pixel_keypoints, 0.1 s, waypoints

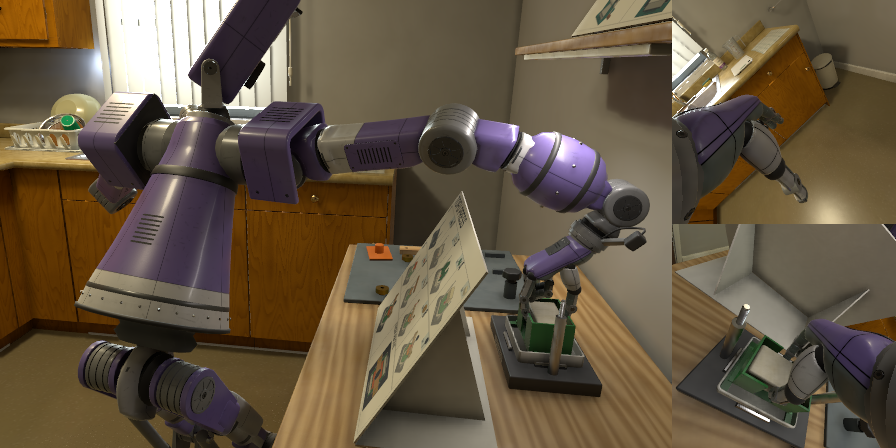R 362 156 920, 5 95 31, -99 0 15, 29, tips 15 16 124, 15 75 126, 6 44 65, -10 42 58. L -330 -119 1583, -1 96 29, -37 26 -89, 96, tips 15 12 123, 21 -106 124, 4 -106 125, -13 -107 122. Base. Camera 1356, 2 -96 -29

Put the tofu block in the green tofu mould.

R711546506717642505697641502t500504500i501496500m500500500r500500500 L387379500377445500399433500
